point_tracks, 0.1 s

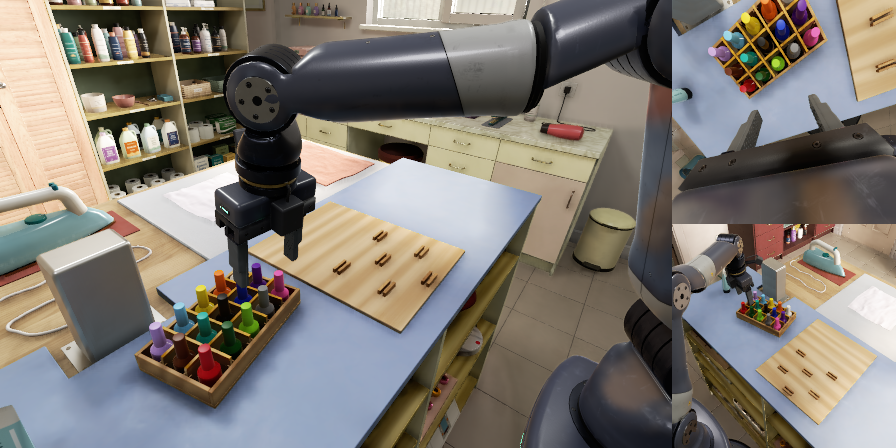R -90 50 483, -12 80 59, 69 -36 63, 69. Base. Camera 492, 2 -86 -51
0: (267.3, 181.9, 0.413)
1: (236.8, 277.0, 0.455)
2: (292.5, 248.0, 0.511)
base: (0.000, 0.000, 0.000)

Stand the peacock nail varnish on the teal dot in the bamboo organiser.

done
